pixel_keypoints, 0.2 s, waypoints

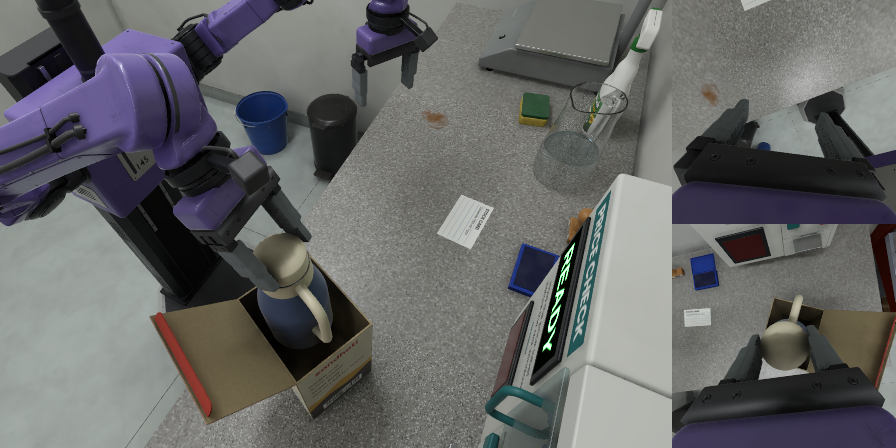R -63 37 468, 49 69 54, -46 73 -51, 62. L 92 -258 776, 6 60 80, -88 41 -25, 94. Camera 718, -6 -60 -80

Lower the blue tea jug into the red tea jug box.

R397494635468557609439624628 L550204500
